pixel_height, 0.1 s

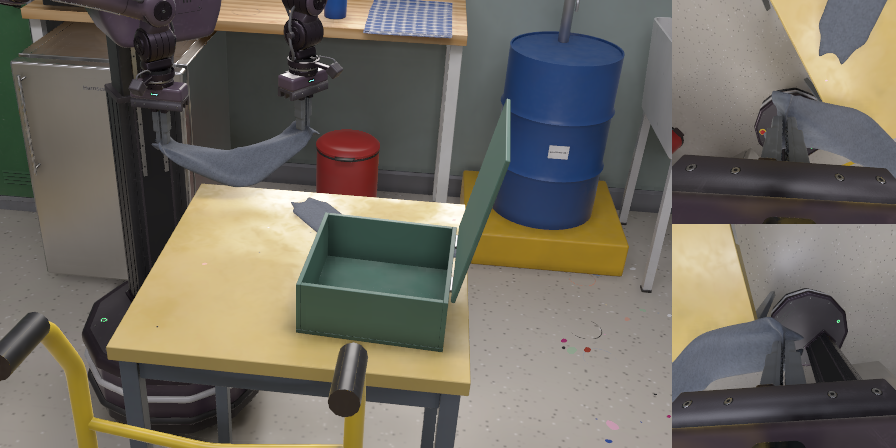R -350 726 1616, 0 100 1, -98 0 20, 2. L -55 724 1705, 0 100 0, -68 0 -73, 4. Base. Camera 862, 1 50 87, 100 -3 0

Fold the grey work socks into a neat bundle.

R163136137500500500498 L303123138500500500496 B505516487
